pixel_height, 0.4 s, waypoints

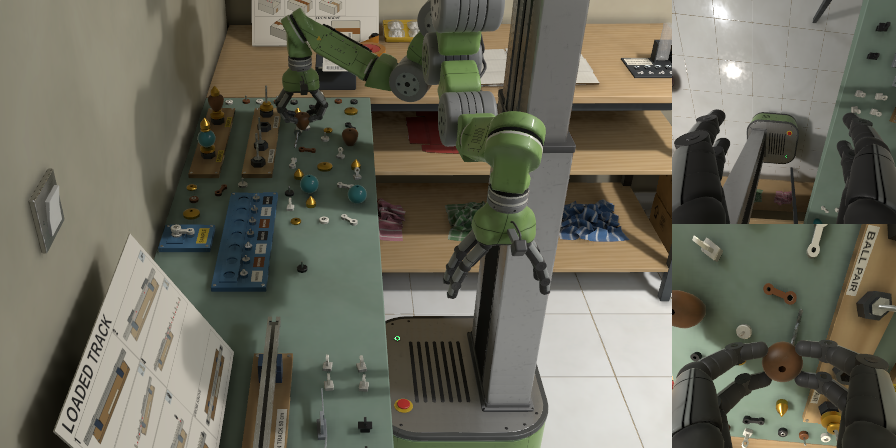R -96 962 1927, 0 100 0, -98 0 -17, 26, tips 18 -23 130, 18 19 130, -18 19 130, -18 -21 131. L 252 807 1037, 0 100 0, -100 0 -7, 126, tips 18 74 147, 18 -74 147, -18 -74 147, -18 74 147. Base. Camera 1016, 0 56 83, 100 1 0

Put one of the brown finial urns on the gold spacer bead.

R272076134500500500485t500502499i500494497m500495498r500508497 L495281210
